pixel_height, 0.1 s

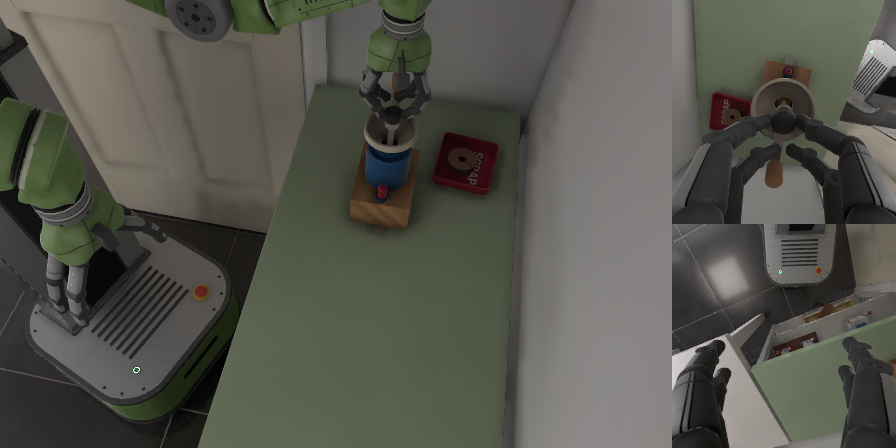R -302 682 365, 0 100 0, 53 0 85, 126, tips 18 -74 147, 18 74 147, -18 74 147, -18 -74 147. L 90 686 671, -1 100 0, -100 -1 4, 22, tips 19 18 147, 18 -20 147, -18 -10 144, -18 10 144. Base. Camera 918, 0 84 54, 100 0 0

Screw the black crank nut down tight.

R111268236500500500500 L398104231500560500485t500492498i500509497m500500500r500500500
